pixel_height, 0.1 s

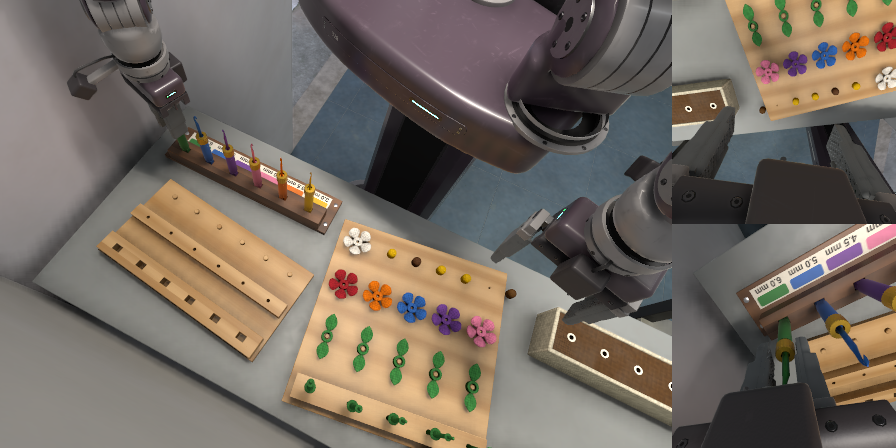R -226 548 426, 0 100 0, 73 0 -68, 24. L 285 416 127, 1 100 0, -71 1 70, 94. Base. Camera 663, 9 91 41, 99 -10 0

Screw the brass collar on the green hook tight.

R171122117500486500507 L538280246500500500500 B500500500
